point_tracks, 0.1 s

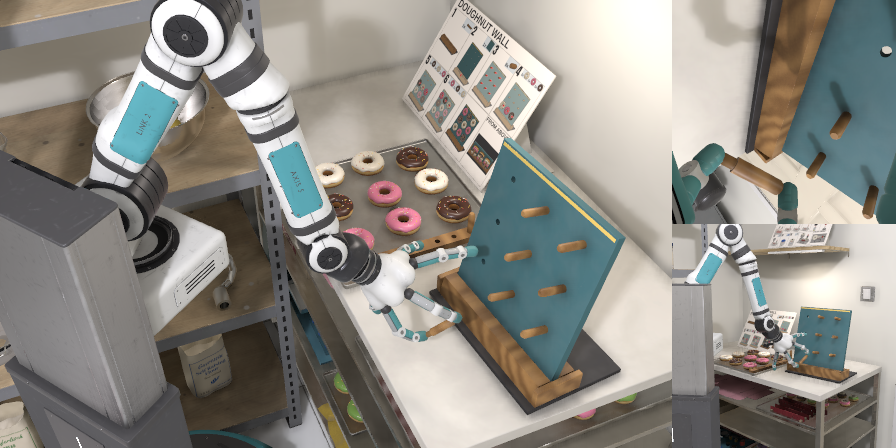R 165 135 1391, 74 40 54, 65 -23 -72, 158, tips 0 -119 127, 111 -36 130, 69 94 129, -35 55 149, -57 -17 148. Base. Camera 1146, -3 -75 -66
0: (381.2, 275.1, 1.327)
1: (394.2, 308.7, 1.455)
2: (470.0, 291.8, 1.327)
3: (0.000, -0.119, 0.127)
4: (0.111, -0.036, 0.130)
5: (0.069, 0.094, 0.129)
6: (-0.035, 0.055, 0.149)
7: (-0.057, -0.017, 0.148)
base: (0.000, 0.000, 0.000)

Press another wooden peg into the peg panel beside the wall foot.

0: (380.8, 274.8, 1.325)
1: (389.8, 317.9, 1.445)
2: (469.1, 288.7, 1.334)
3: (0.000, -0.118, 0.127)
4: (0.112, -0.036, 0.129)
6: (-0.035, 0.049, 0.149)
7: (-0.054, -0.011, 0.148)
